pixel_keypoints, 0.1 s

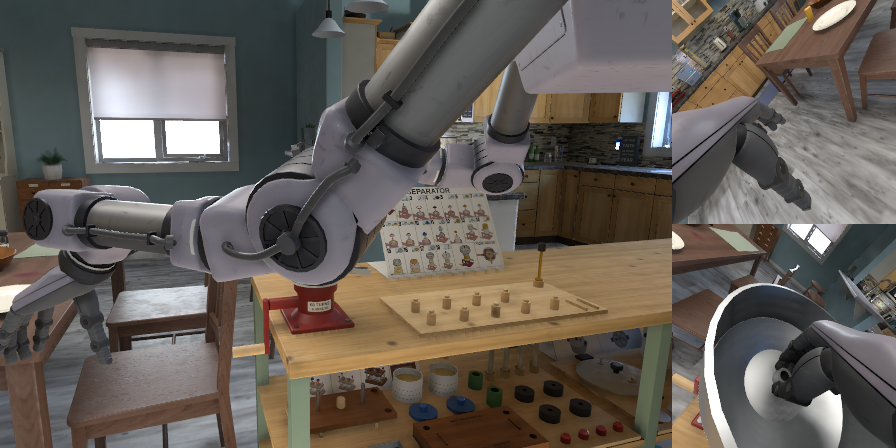R -51 -24 1077, -4 98 21, -29 -21 93, 17, tips 13 30 125, 22 61 126, 5 63 125, -12 43 56, -28 40 51. L -368 175 638, -1 98 19, 97 5 -22, 96, tips 15 12 123, 26 -105 124, 5 -106 125, -16 -106 122, -40 -102 103. Base. Camera 1241, 0 -98 -19

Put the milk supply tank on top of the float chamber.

R479406500479487497475481503t500498500i500502500m500503500r500500500l500499500 L223563500
